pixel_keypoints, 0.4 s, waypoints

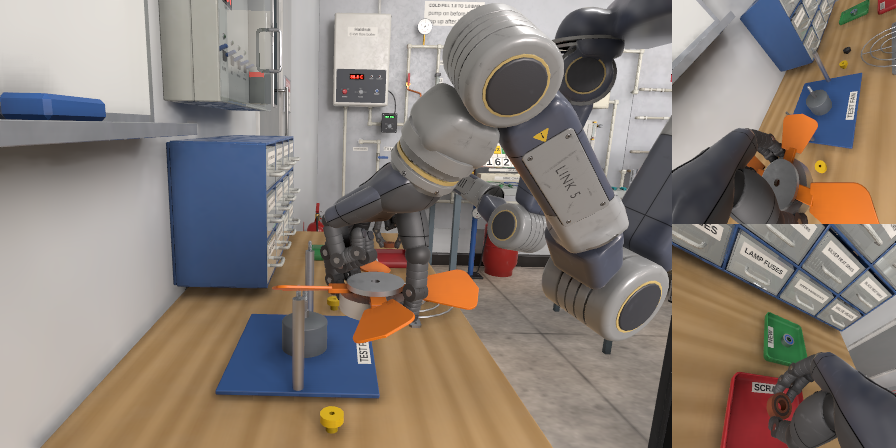R 146 50 1245, -2 98 21, -90 -11 42, 23, tips 15 29 124, 25 67 125, 5 67 125, -10 43 56, -22 42 51. L 40 70 458, -2 98 21, 71 16 -69, 63, tips 15 -7 124, 24 -84 125, 6 -85 125, -10 -43 56, -22 -42 51. Base. Camera 359, 2 -98 -21

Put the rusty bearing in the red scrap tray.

R554475510557541512548539507t503525491i497488496m500489496r500500500l501500500 L545421499567617511515590489t502470496i498514498m500515497r500500500l501501501 B500500500
